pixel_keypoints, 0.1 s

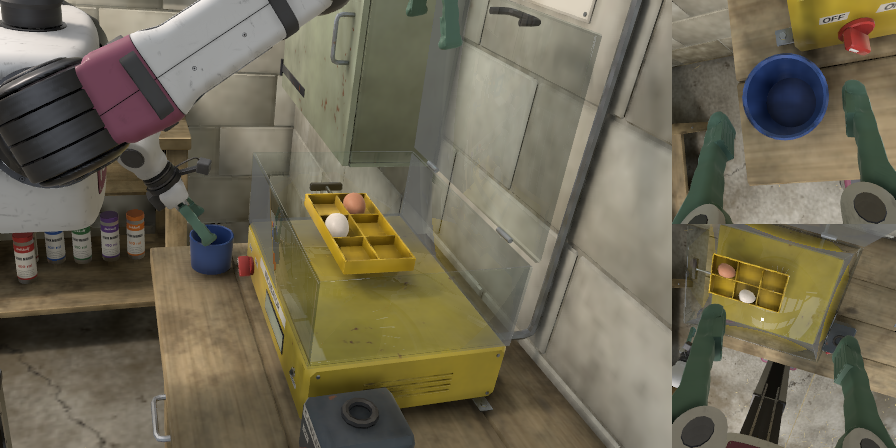R 131 -272 879, 5 76 65, 29 61 -74, 100. L -271 1 1313, 44 66 60, 38 47 -80, 100. Camera 737, 12 -88 -46

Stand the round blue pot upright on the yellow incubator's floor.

R600101501 L335448509
